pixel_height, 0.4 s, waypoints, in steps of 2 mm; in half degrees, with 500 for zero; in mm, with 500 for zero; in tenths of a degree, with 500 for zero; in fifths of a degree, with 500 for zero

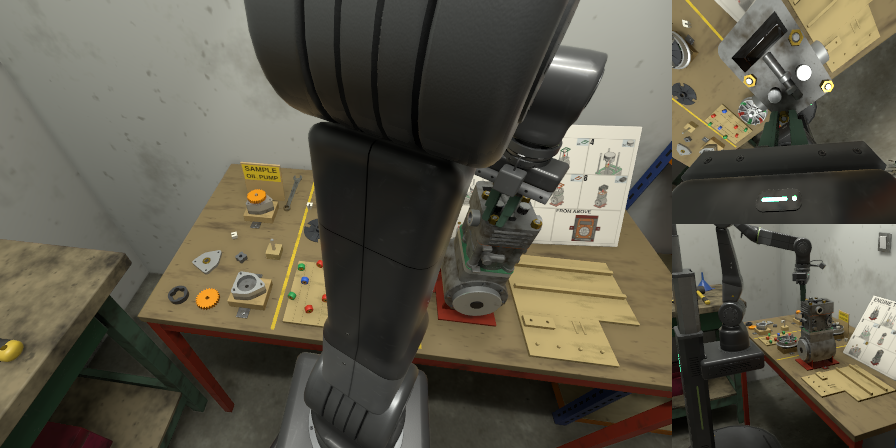R 272 385 393, 0 100 0, 74 0 -67, 14. Base. Head 9 46. Camera 1517, 0 72 70, 100 0 0

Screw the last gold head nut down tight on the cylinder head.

R495215566500548500486 B500500500 E499499
